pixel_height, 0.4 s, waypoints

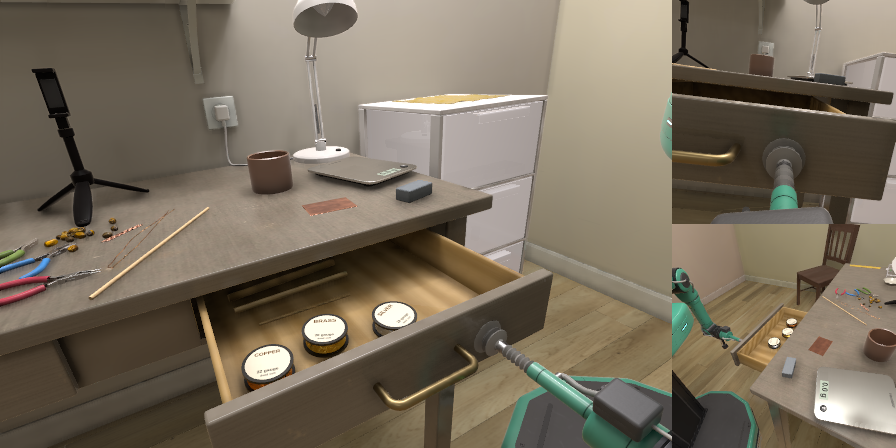R 163 307 351, -44 -1 90, 88 -20 43, 0. Camera 332, -3 38 92, 100 7 0

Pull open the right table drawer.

R489338025500499500540
